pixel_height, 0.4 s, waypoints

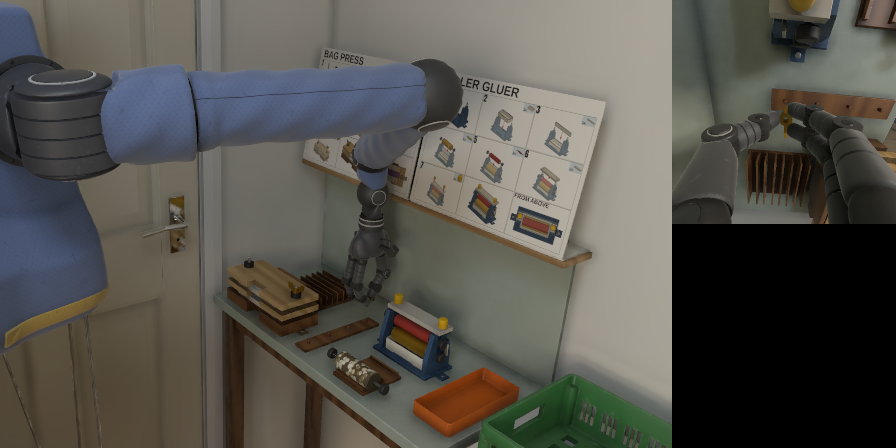R 115 753 1535, 1 100 1, -76 1 -65, 8, tips 0 -16 176, 15 13 178, -15 14 177. Base. Camera 837, 2 35 94, 100 -5 0

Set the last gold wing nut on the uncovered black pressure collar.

R346265147500485500492t500504499i500497499m500497499 B500500500
